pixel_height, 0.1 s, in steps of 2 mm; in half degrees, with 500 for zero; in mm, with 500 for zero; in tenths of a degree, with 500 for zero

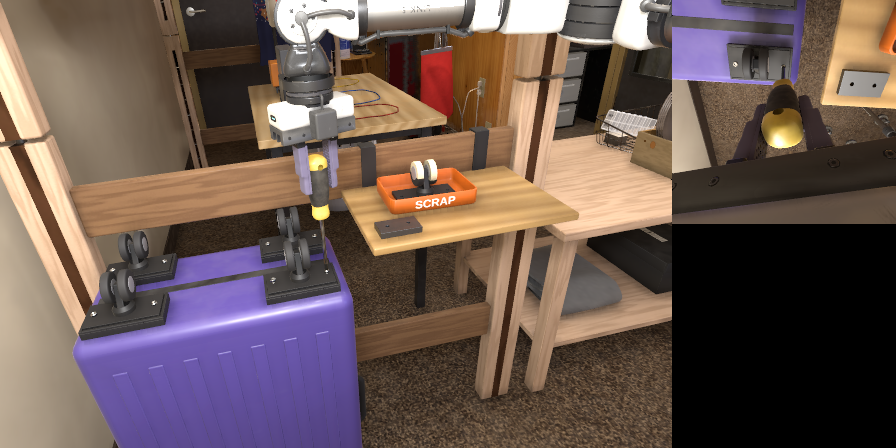R -43 253 591, 1 100 0, 87 -1 49, 32. Base. Camera 1101, -3 48 87, 100 7 0

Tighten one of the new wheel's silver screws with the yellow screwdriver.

R316182423500564500492 B500500500
